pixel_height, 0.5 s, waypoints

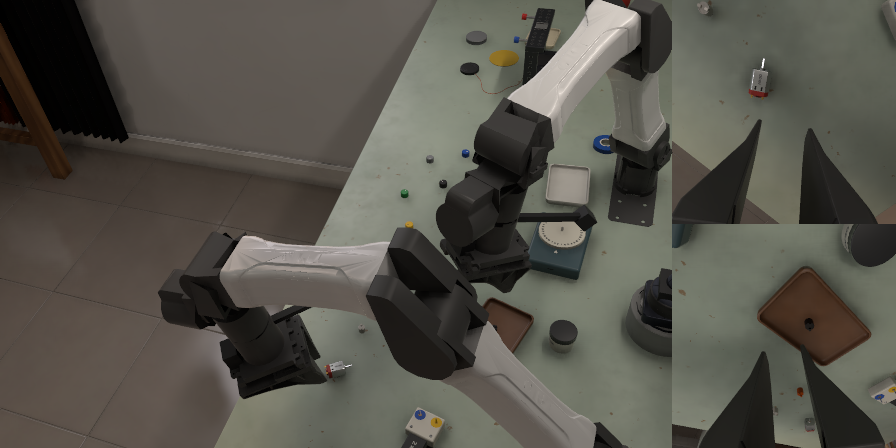R 150 816 668, -17 98 -5, 32 1 -95, 27. L -117 828 550, 18 98 7, 25 3 -97, 36. Camera 900, -8 71 70, 99 11 0

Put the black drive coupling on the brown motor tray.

done
